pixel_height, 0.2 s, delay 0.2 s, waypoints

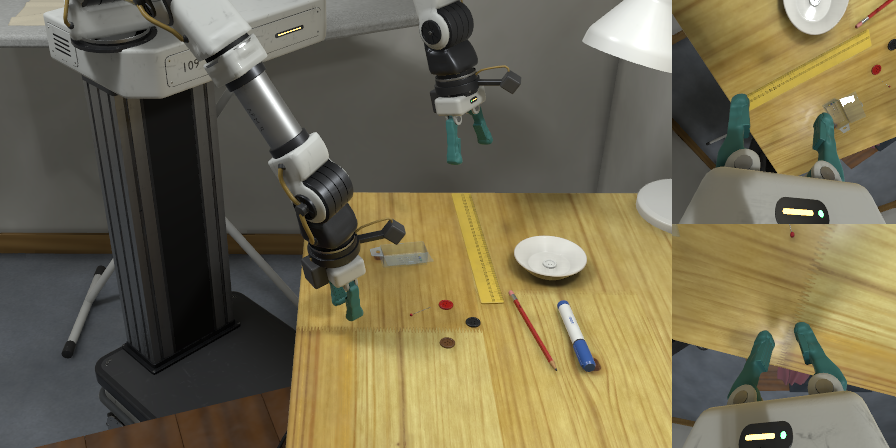R 8 775 1005, 16 98 9, 50 0 -87, 24. L 203 668 1262, 23 96 -19, -64 0 -77, 72. Camera 814, 0 54 84, 100 1 0

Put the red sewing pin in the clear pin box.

R376281068500500500500 L469146146501500501500
